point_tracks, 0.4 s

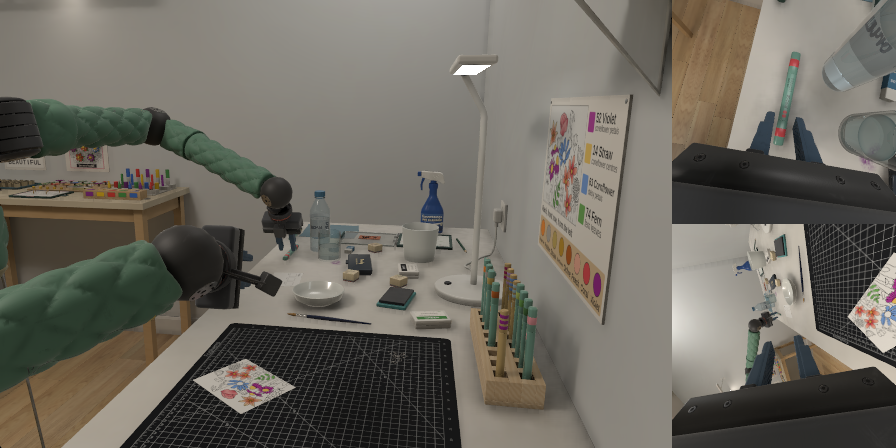R -144 72 818, 16 13 98, -6 99 -12, 28. L -148 67 1592, 8 74 67, 99 4 -16, 27. Base. Camera 457, 0 -97 -22
0: (213.0, 265.5, 0.701)
1: (243.7, 253.7, 0.821)
2: (241.3, 284.8, 0.815)
10: (280.3, 215.6, 1.512)
11: (293.8, 245.5, 1.588)
12: (278.7, 244.7, 1.596)
base: (0.000, 0.000, 0.000)

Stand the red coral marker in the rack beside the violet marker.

0: (213.1, 265.6, 0.701)
1: (243.8, 253.8, 0.821)
2: (241.4, 284.9, 0.815)
10: (280.4, 221.7, 1.515)
11: (293.9, 251.3, 1.592)
12: (278.8, 250.5, 1.600)
